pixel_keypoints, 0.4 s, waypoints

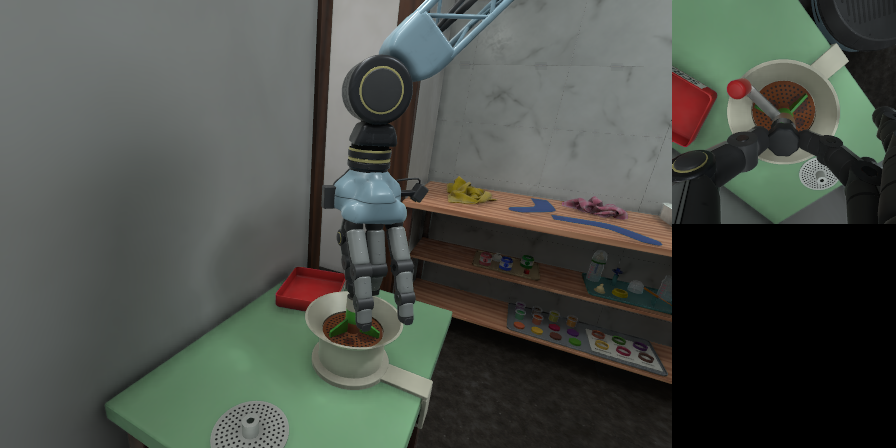R 36 87 547, -6 94 33, 31 33 -89, 25, tips 0 -26 175, 30 97 176, 0 23 177, -30 95 176. Base. Camera 1216, 6 -94 -33

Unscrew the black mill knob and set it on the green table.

R527472499513576481528586520t500529487i500500500m500458478r500500500 B500500500
